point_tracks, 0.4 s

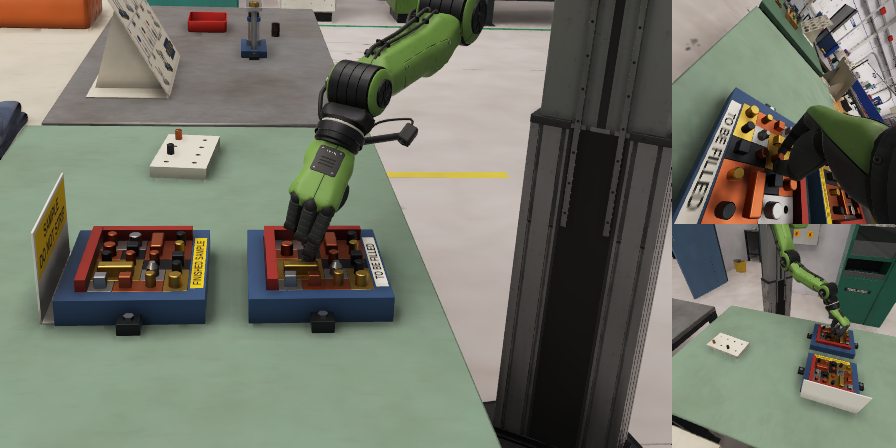R -34 34 1203, -27 86 43, -25 37 -89, 3, tips 16 34 125, 17 59 127, 6 45 62, -10 43 56. Base. Camera 558, 4 -92 -39
0: (333.7, 167.4, 1.152)
1: (310.9, 245.8, 1.214)
2: (306.1, 252.9, 1.193)
3: (0.016, 0.034, 0.125)
4: (0.017, 0.059, 0.127)
5: (0.006, 0.045, 0.062)
6: (-0.010, 0.043, 0.056)
base: (0.000, 0.000, 0.000)

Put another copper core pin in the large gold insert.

0: (333.9, 167.1, 1.151)
1: (311.7, 244.5, 1.217)
2: (305.5, 253.6, 1.190)
3: (0.017, 0.030, 0.125)
4: (0.017, 0.063, 0.126)
6: (-0.010, 0.043, 0.055)
